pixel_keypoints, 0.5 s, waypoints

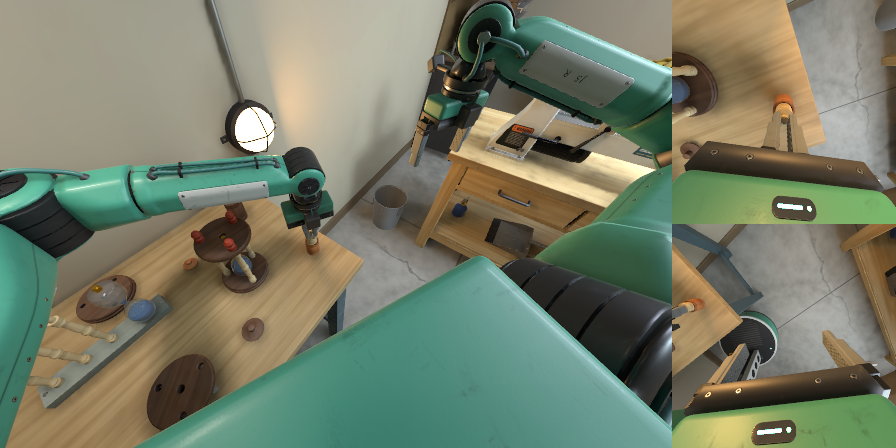R 223 -159 498, 0 63 78, 89 -36 29, 110. L -67 21 593, -2 57 82, 93 -29 23, 11. Base. Camera 568, 0 -63 -78

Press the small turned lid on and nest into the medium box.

R621305500576404500620381500 L471479540478518531471521535 B500500500
